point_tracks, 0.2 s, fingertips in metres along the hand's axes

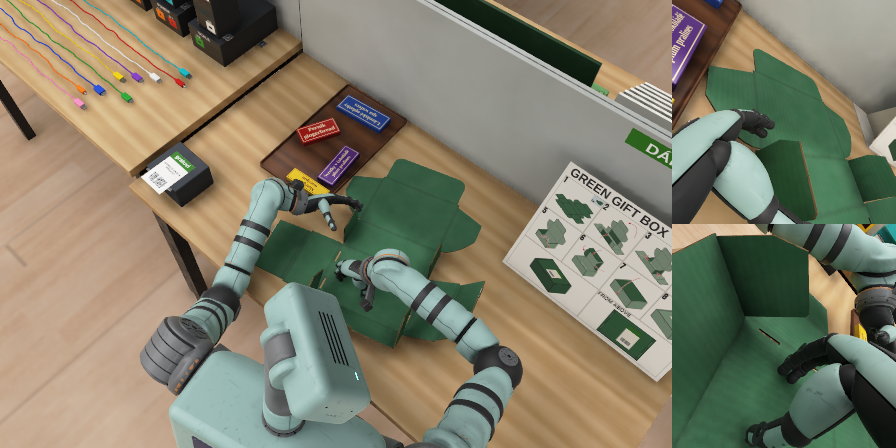R 38 145 1483, 3 54 84, -74 -56 38, 55, tips 13 5 104, 17 72 105, 3 72 105. L 32 -13 1528, 78 60 -18, -50 42 -76, 81, tips 13 26 94, 17 -104 95, 3 -104 96. Base. Camera 1356, -1 -52 -85
0: (350.7, 259.4, 1.382)
1: (363.1, 293.6, 1.469)
2: (339.5, 274.8, 1.497)
3 thumb: (0.013, 0.005, 0.104)
4 index: (0.017, 0.072, 0.105)
5 middle: (0.003, 0.072, 0.105)
10: (310.3, 188.6, 1.550)
11: (338.1, 226.3, 1.490)
12: (358.0, 209.4, 1.566)
13 thumb: (0.013, 0.026, 0.094)
14 index: (0.017, -0.104, 0.095)
15 middle: (0.003, -0.104, 0.096)
base: (0.000, 0.000, 0.000)

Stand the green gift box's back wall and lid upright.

0: (350.0, 261.4, 1.393)
1: (364.4, 296.6, 1.476)
2: (339.5, 277.4, 1.509)
4 index: (0.018, 0.077, 0.106)
5 middle: (0.003, 0.076, 0.106)
10: (319.1, 193.0, 1.545)
11: (347.5, 231.1, 1.486)
12: (366.9, 213.8, 1.562)
14 index: (0.017, -0.103, 0.095)
15 middle: (0.003, -0.105, 0.095)
